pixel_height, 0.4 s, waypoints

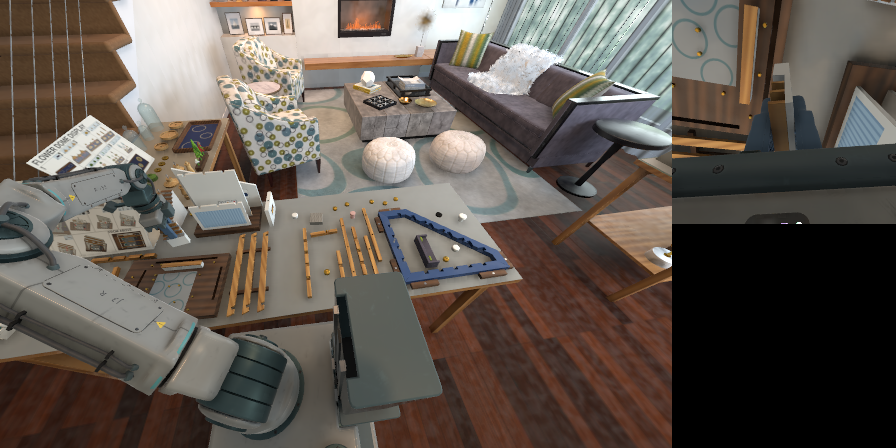R -544 580 471, 0 100 0, -36 0 93, 15. Base. Head -97 49. Camera 739, 0 75 66, 100 0 0

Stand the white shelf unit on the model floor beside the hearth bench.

R139244144500527500485 B500500500 E500500
